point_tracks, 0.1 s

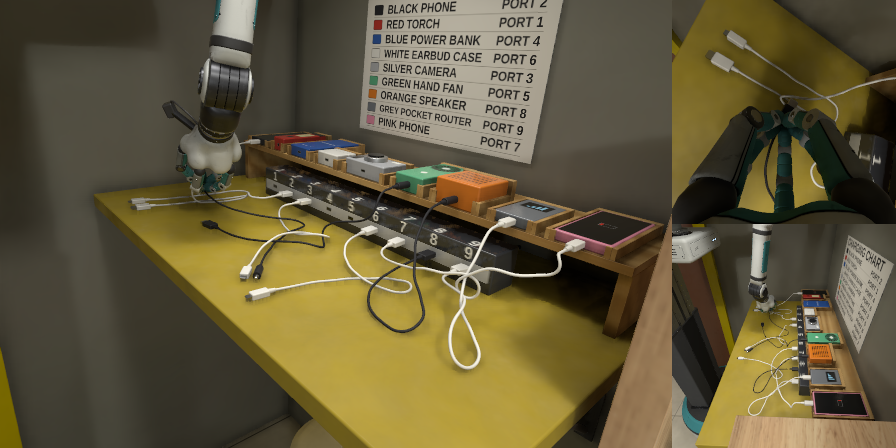R -258 -81 907, -36 52 78, 93 15 33, 8, tips 0 -13 147, 9 -3 145, 7 10 146, -5 9 146, -10 -4 146. Base. Camera 300, 5 -94 -34
0: (212.0, 141.0, 0.813)
1: (195.3, 180.0, 0.902)
2: (209.9, 182.5, 0.911)
3: (0.000, -0.013, 0.147)
4: (0.009, -0.003, 0.145)
5: (0.007, 0.010, 0.146)
6: (-0.005, 0.009, 0.146)
7: (-0.010, -0.004, 0.146)
base: (0.000, 0.000, 0.000)

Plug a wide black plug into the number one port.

0: (207.5, 139.0, 0.814)
1: (199.8, 177.6, 0.911)
2: (210.2, 179.8, 0.915)
3: (0.000, -0.008, 0.145)
4: (0.007, -0.002, 0.144)
5: (0.004, 0.006, 0.144)
6: (-0.004, 0.005, 0.144)
7: (-0.007, -0.003, 0.144)
